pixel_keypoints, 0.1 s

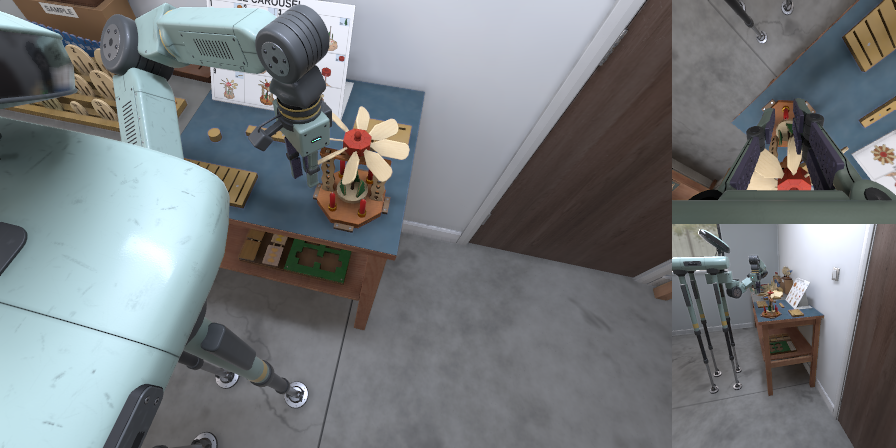R -53 -96 628, 0 51 86, -56 -72 42, 23. Base. Camera 1541, 0 -51 -86

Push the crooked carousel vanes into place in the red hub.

R457343482471430485458408485
